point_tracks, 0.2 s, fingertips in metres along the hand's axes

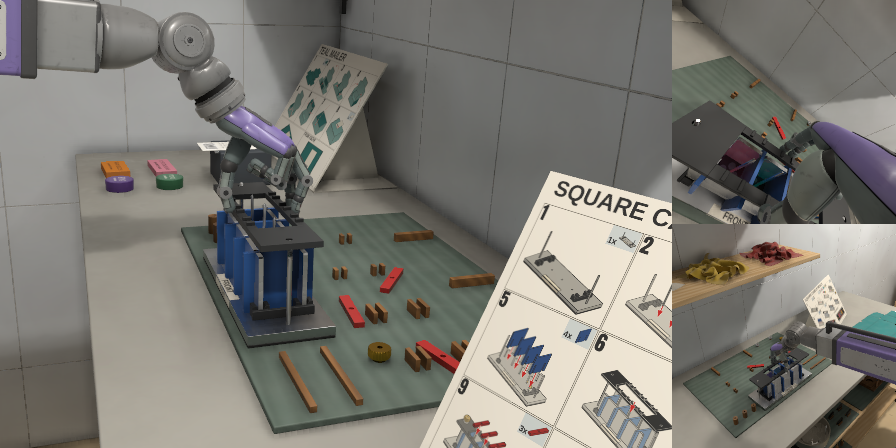R -98 -28 990, -8 96 27, 97 0 26, 70, tips 15 4 123, 24 88 123, 6 90 123, -8 29 64, -17 31 57. Base. Camera 1229, 4 -95 -32
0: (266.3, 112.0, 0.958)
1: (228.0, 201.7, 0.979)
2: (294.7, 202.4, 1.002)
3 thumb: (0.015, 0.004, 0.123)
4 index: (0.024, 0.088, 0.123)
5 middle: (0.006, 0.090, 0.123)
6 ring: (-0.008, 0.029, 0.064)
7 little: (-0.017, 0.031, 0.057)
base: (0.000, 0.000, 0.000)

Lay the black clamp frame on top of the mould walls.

0: (267.0, 114.4, 0.958)
1: (234.2, 203.8, 0.982)
2: (289.6, 204.5, 1.001)
3 thumb: (0.016, 0.038, 0.117)
4 index: (0.023, 0.071, 0.123)
5 middle: (0.006, 0.071, 0.120)
6 ring: (-0.009, 0.029, 0.063)
7 little: (-0.016, 0.031, 0.058)
